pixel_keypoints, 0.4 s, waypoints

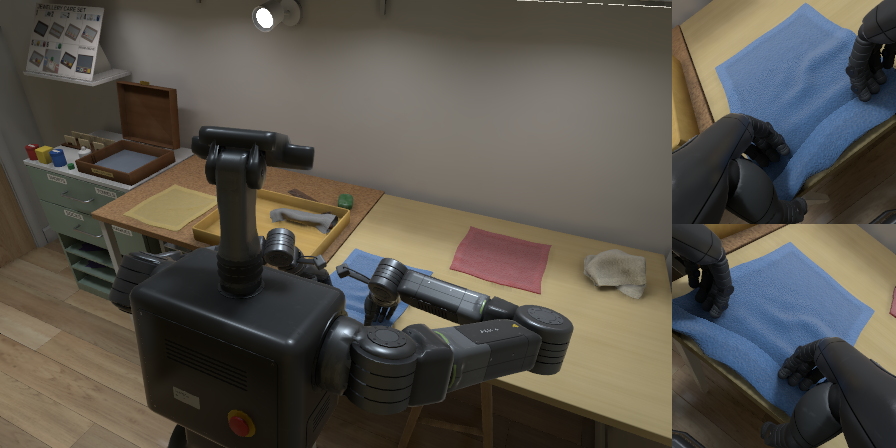R 80 245 1148, -22 88 42, 26 -36 90, 50, tips 15 14 125, 21 79 125, 4 79 125, -12 80 122, -27 82 109. L -47 211 1210, 6 95 31, -57 29 -77, 50, tips 15 -14 124, 21 -79 125, 4 -79 125, -12 -80 121, -27 -82 109. Base. Camera 1602, -1 -84 -54

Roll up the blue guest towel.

R544594488528666490533644485t500500500m500500500r499499500l500500500 L477563489470637485488618491t500500500i500500501m500500501r500499500l500500500 B500500500
